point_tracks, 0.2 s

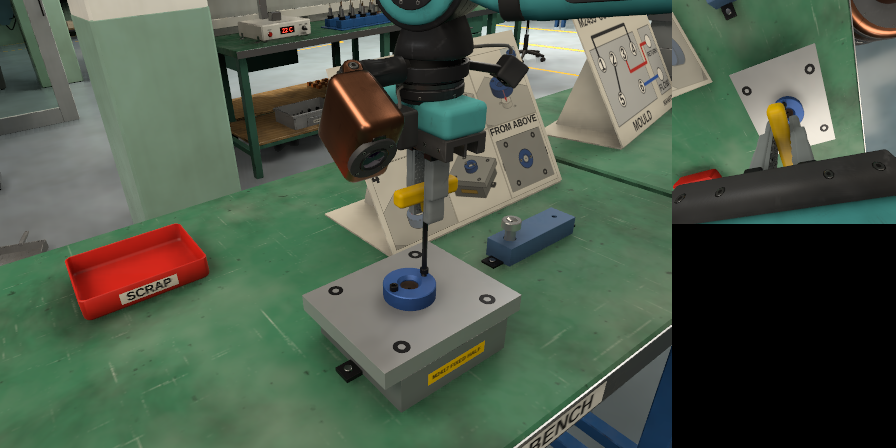R 96 -19 533, 6 87 49, 47 41 -78, 15. Camera 422, -7 -87 -48
0: (428.5, 93.0, 0.474)
1: (415.5, 199.1, 0.547)
2: (435.5, 211.6, 0.519)

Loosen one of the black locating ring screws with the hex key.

0: (427.9, 93.9, 0.476)
1: (416.2, 204.7, 0.538)
2: (434.7, 207.6, 0.529)
